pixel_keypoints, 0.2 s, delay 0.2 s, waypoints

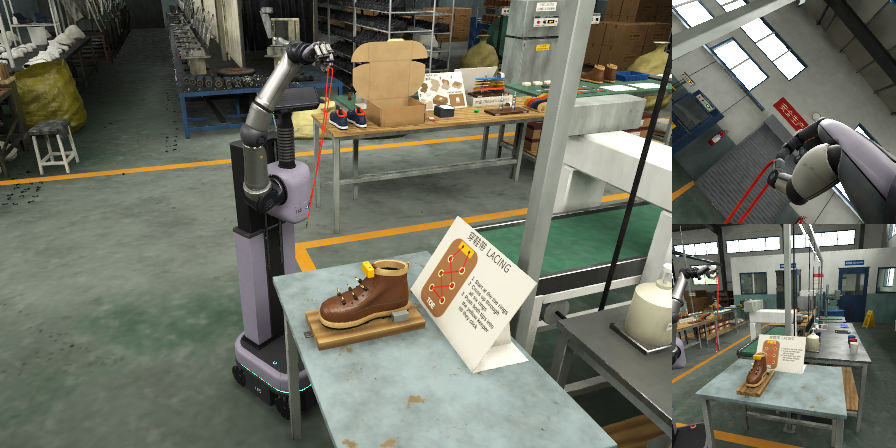R -15 -439 1402, 39 83 -40, 27 -52 -81, 0, tips 14 32 91, 16 42 92, 6 37 54, -9 36 48. Base. Camera 968, -1 -90 -44

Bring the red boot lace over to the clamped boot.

R477221499492270500494262500t501505498i501495497m500500500r500499501 B509510486
